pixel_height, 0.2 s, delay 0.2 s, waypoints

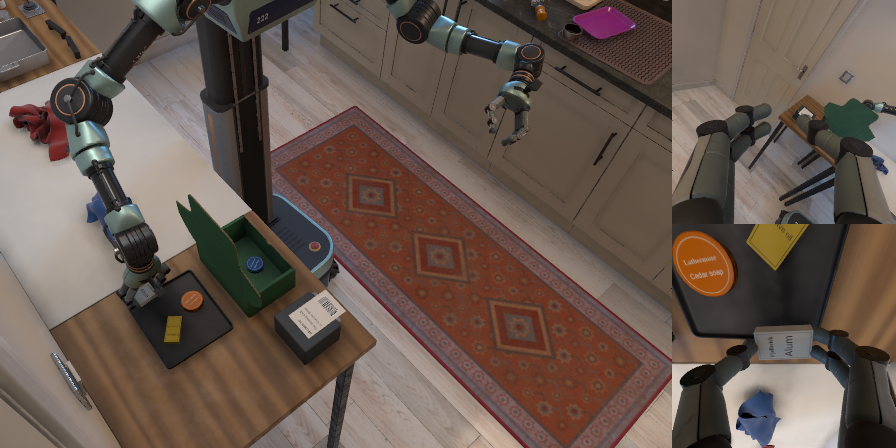R -392 1224 705, -13 99 8, -69 -3 -72, 57, tips 0 -37 145, 12 37 146, -12 37 146. L 447 937 998, -40 22 -89, -86 -42 28, 28, tips 0 23 145, 12 -22 147, -12 -22 147. Base. Camera 1281, 4 80 60, 100 -5 0

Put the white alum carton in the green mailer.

R122265087511516529485t500509499i500492499m500492499 L501132344500500500499t500500501i500500500m500500500 B500500500
